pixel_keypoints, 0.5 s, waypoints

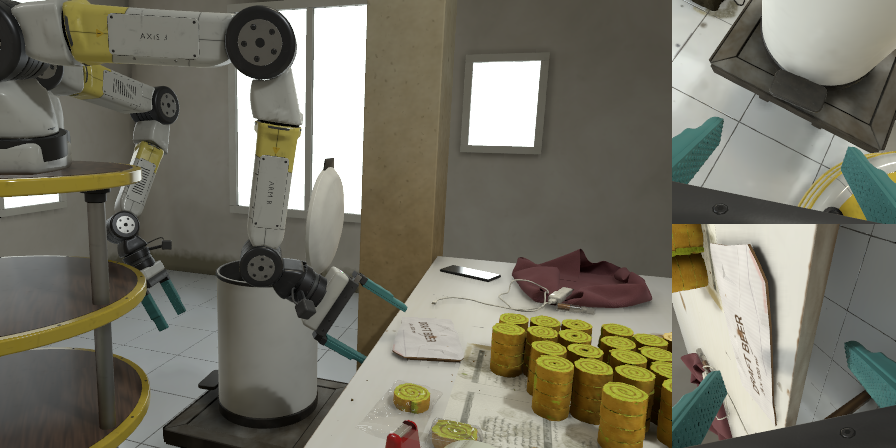R 83 200 955, 81 53 26, -55 83 4, 110. L -426 240 1341, 45 88 12, -7 17 -98, 110. Camera 965, 2 -99 -17

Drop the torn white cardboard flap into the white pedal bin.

R514642499586646493548732496 L313577500
